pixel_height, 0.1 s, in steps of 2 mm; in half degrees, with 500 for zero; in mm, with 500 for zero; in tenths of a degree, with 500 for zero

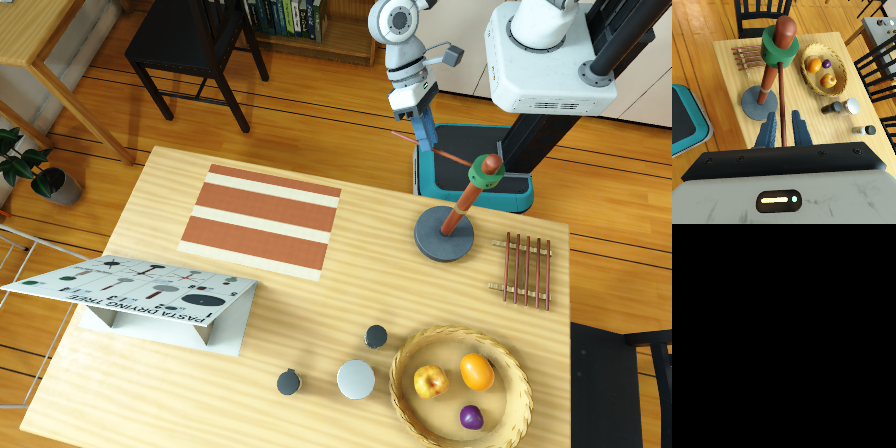R 169 617 424, 37 75 -54, -47 -35 -81, 22. Base. Camera 1719, -2 93 38, 100 2 0

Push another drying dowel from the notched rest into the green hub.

R431133563500500500500 B500500500
